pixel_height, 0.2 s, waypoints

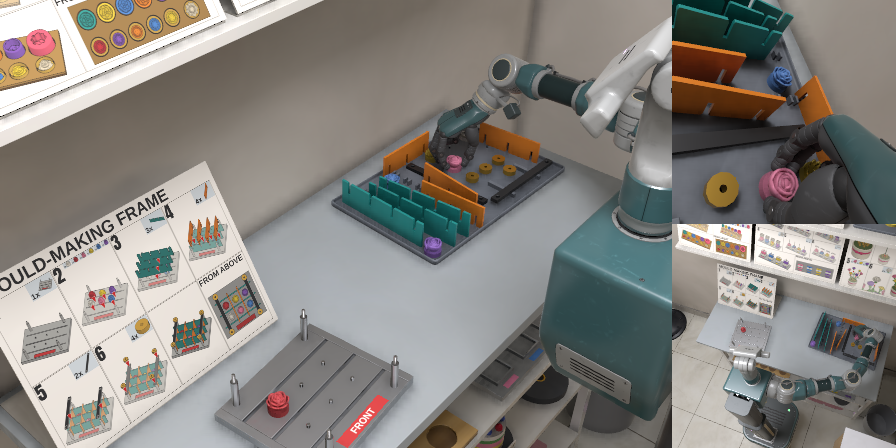R 247 1010 1528, 1 100 1, -100 1 -8, 24, tips 15 26 124, 24 64 125, 7 66 125, -10 40 63, -21 39 57. Base. Camera 1034, 0 61 79, 100 1 0

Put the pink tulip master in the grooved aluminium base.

R453159028500500500485t500505499i500499500m500497499r500500497l501500498 B500500500
